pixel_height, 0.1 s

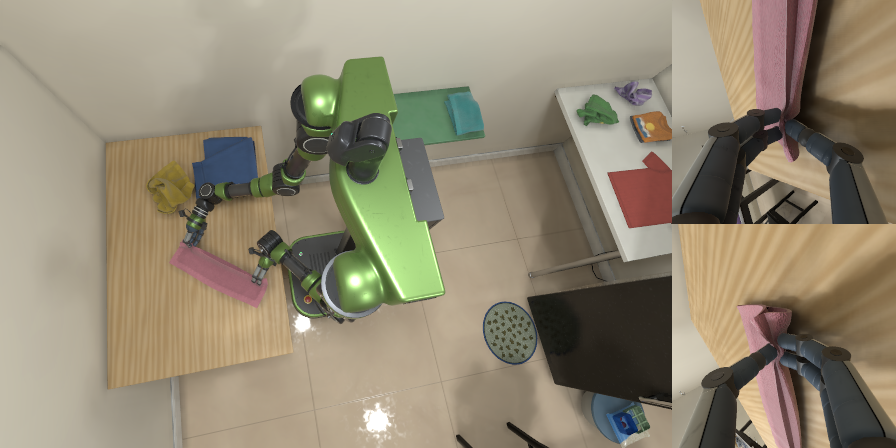R -474 1491 350, -30 77 -57, 36 64 67, 0, tips 0 -14 144, 12 2 144, -12 2 144. L -189 1492 198, -36 64 -68, 30 77 57, 1, tips 0 10 143, 12 -10 146, -12 -7 147. Base. Camera 1524, 8 95 29, 100 -9 0

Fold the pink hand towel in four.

R191242034t500506497i500506499m500505499 L258279034500500500499t500498499i500501498m500500496 B500500500
